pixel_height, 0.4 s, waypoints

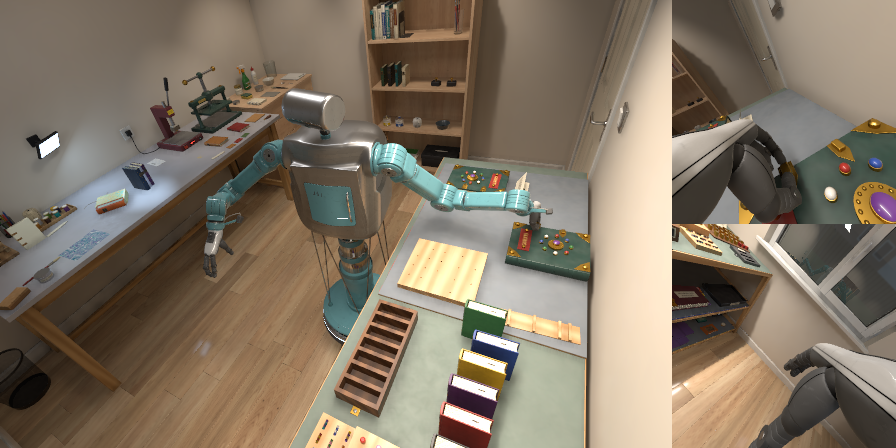R -577 886 921, 0 100 0, -37 0 -93, 96, tips 15 -12 123, 21 106 124, 4 106 125. L 618 947 998, 31 94 -14, -48 3 -88, 6, tips 18 -31 107, 18 -61 108, 6 -44 67. Base. Camera 1014, -10 63 77, 99 15 0

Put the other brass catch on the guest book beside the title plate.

R221262129 L537227054500501500497t500498499i501504498m500500500 B500500500
